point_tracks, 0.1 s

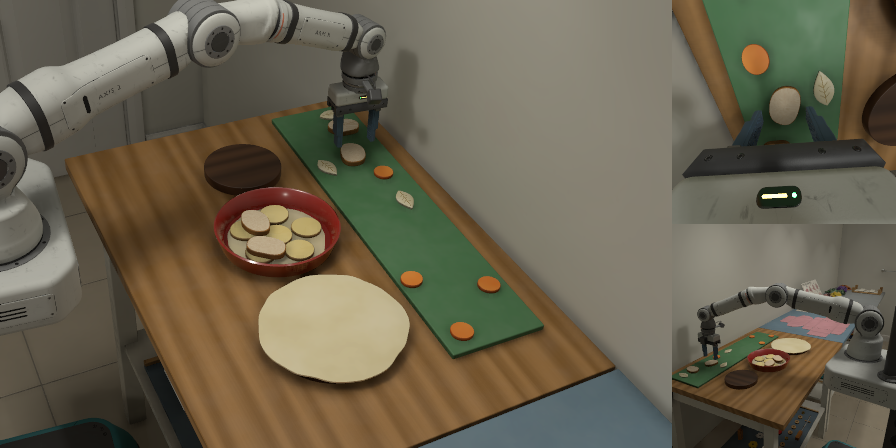R 38 -176 1939, -5 79 61, -92 20 -34, 62. Base. Camera 1125, 5 -78 -62
0: (357.8, 84.2, 1.866)
1: (372.2, 132.8, 1.953)
2: (335.2, 139.6, 1.925)
base: (0.000, 0.000, 0.000)

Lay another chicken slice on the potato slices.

0: (357.8, 86.2, 1.868)
1: (372.0, 134.6, 1.955)
2: (335.3, 141.6, 1.927)
